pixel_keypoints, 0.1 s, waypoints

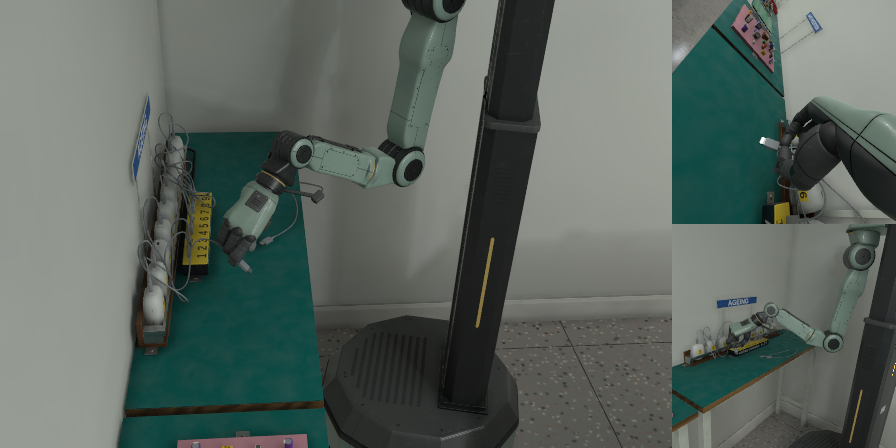R -213 75 1690, -44 75 49, -31 39 -87, 0, tips 23 48 129, 26 65 131, 8 54 76, -13 51 67. Base. Camera 1114, 4 -83 -56

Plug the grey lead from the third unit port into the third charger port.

R415471520384523516381529516t501508495i501492495m500499502r500500501 B500500500
